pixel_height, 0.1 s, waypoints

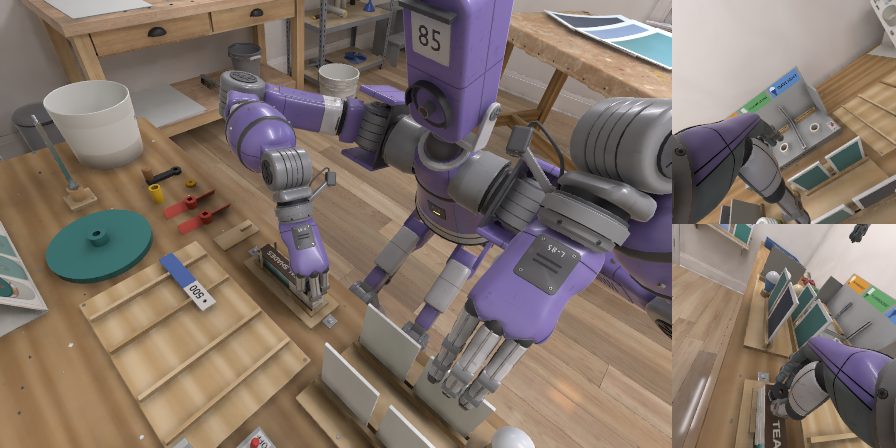R -7 563 402, 1 100 0, 35 0 -94, 24, tips 15 27 125, 24 66 126, 6 66 125, -10 41 66. L 163 333 179, 0 100 0, 69 0 72, 96, tips 15 12 123, 21 -106 124, 4 -106 125, -13 -107 122. Base. Camera 632, 5 71 71, 100 -7 0

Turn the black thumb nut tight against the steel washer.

R311283069501531501484t500500499i500498499m500494500r500500500 L472336299 B501500500
